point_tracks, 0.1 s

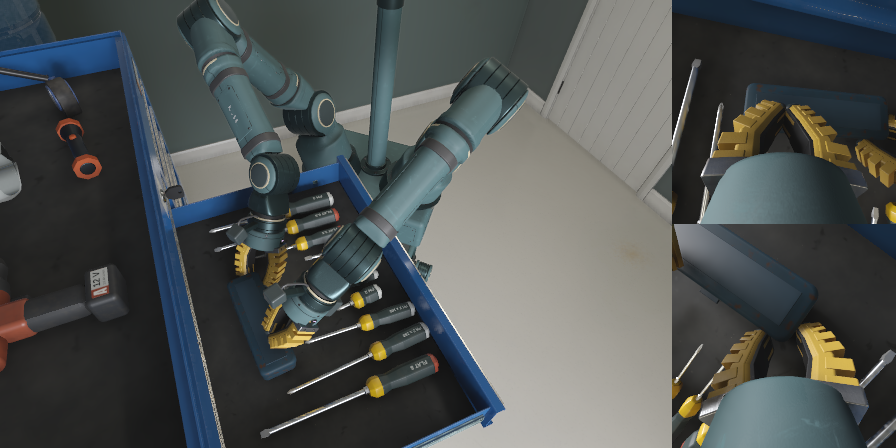R -146 95 823, -20 93 31, -93 -28 23, 28. L -96 177 710, -61 69 39, -40 -70 59, 0. Camera 1866, 0 -65 -76
0: (267.0, 213.9, 0.785)
1: (268.8, 277.6, 0.817)
2: (246.2, 269.9, 0.828)
10: (319.9, 285.3, 0.663)
11: (273.6, 326.9, 0.716)
12: (277.6, 337.4, 0.704)

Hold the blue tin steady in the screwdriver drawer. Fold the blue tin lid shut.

0: (268.3, 197.4, 0.769)
1: (271.6, 263.6, 0.800)
2: (245.7, 255.1, 0.813)
10: (339.3, 266.7, 0.646)
11: (289.6, 310.3, 0.698)
12: (294.0, 320.9, 0.687)
